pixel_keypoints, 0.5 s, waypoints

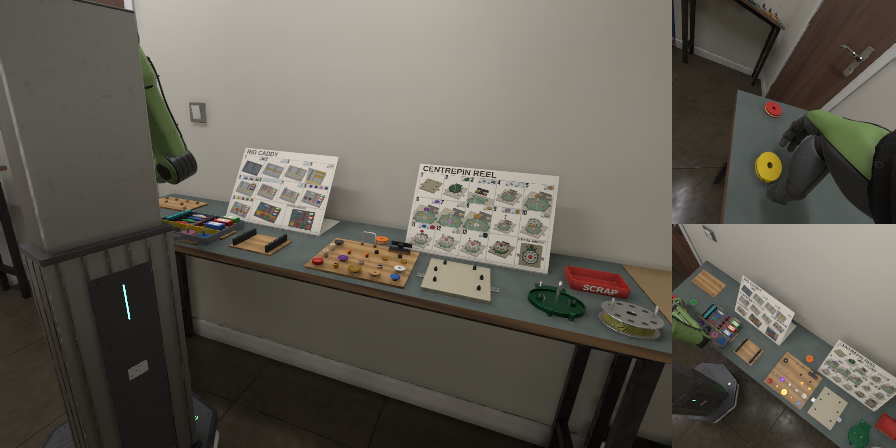R -787 -47 1314, -3 95 32, -60 -28 75, 59, tips 14 9 124, 24 83 125, 6 84 126, -10 40 66. Base. Camera 455, 3 -95 -32

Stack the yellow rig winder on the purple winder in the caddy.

R280445509287496512284489505t500500500i500500500m500500500r500500500 B500500500
